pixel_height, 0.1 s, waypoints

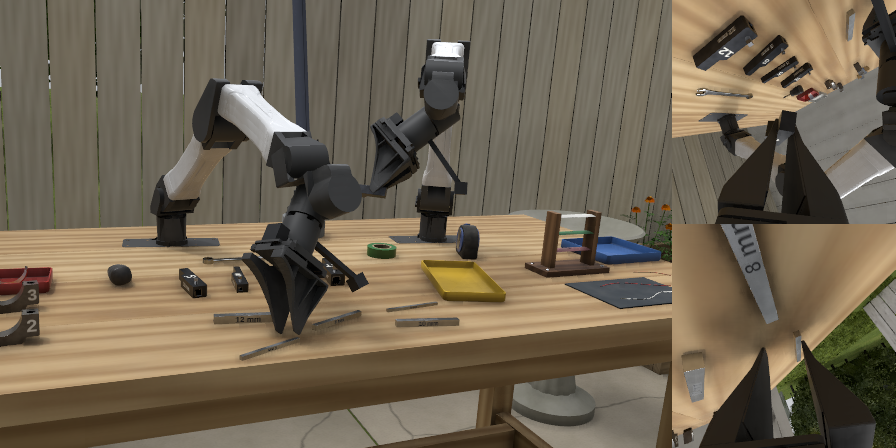R -46 342 877, -26 75 -61, 73 -26 -63, 33. L 82 183 1135, -77 62 -15, -27 -52 -81, 12. Camera 360, 1 21 98, 100 -5 0

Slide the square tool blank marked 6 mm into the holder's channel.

R287322021500500499501 L377188177500500500490
